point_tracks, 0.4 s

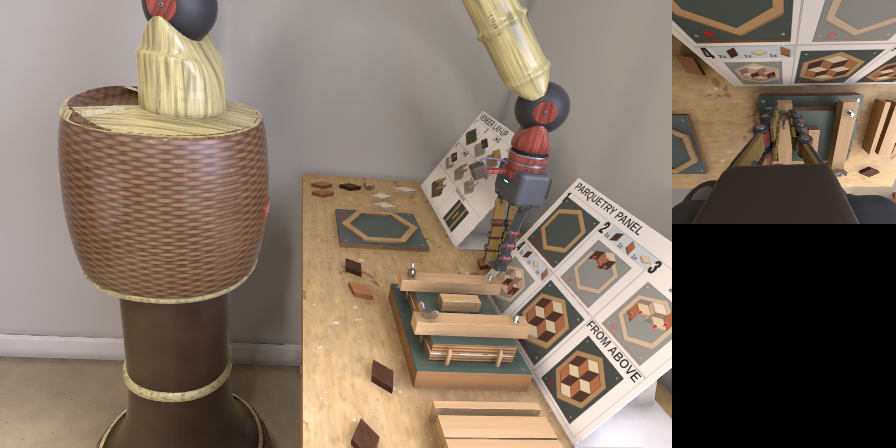R 302 63 897, -10 90 43, 9 44 -89, 13. Base. Camera 556, 10 -90 -43
0: (515.5, 197.3, 0.845)
1: (495.3, 252.7, 0.912)
2: (502.3, 261.7, 0.882)
base: (0.000, 0.000, 0.000)

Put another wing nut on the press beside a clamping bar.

0: (510.5, 200.8, 0.847)
1: (491.7, 257.5, 0.908)
2: (495.8, 263.1, 0.890)
